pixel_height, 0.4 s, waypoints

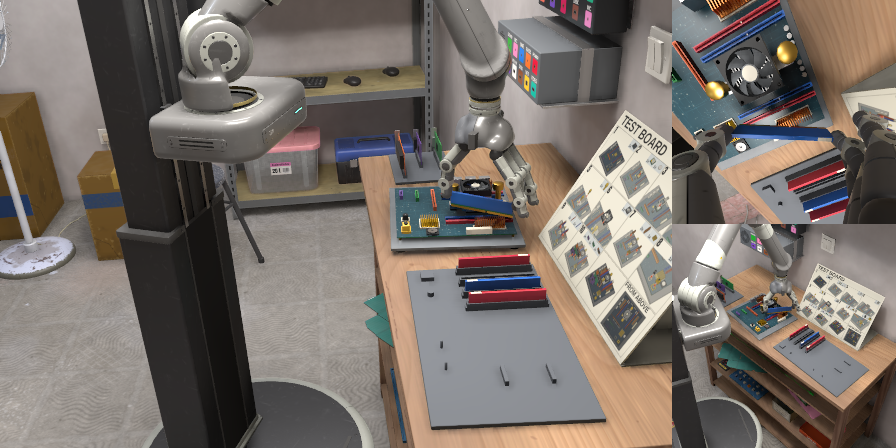R 257 616 1297, 0 100 0, 85 0 -53, 126, tips 0 -77 177, 30 95 176, 0 72 179, -30 95 176. Base. Camera 717, -3 46 89, 100 7 0

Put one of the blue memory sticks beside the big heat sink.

R479192089500447500485t500527502i500500500m500457499r500501499 B500500500
